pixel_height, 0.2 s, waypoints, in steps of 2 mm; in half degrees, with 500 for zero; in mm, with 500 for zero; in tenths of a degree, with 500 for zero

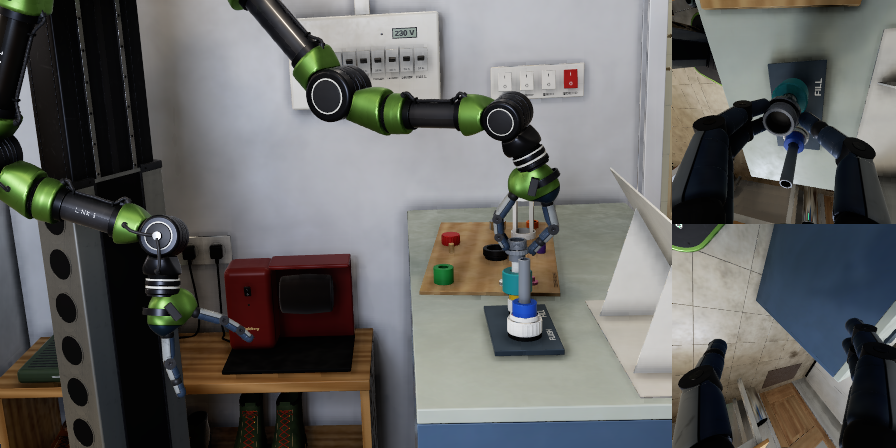R -250 622 1458, 55 83 -4, 78 -50 38, 126, tips 0 -75 146, 12 74 147, -12 74 147. L 309 472 1573, -21 98 5, 95 22 -23, 31, tips 0 25 145, 12 -23 146, -12 -23 147. Base. Camera 1500, -1 26 97, 100 5 0

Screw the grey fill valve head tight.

R212360439t500500500i500500500m500500500 L518242514500478500504t500503500i500497500m500497500 B500500500
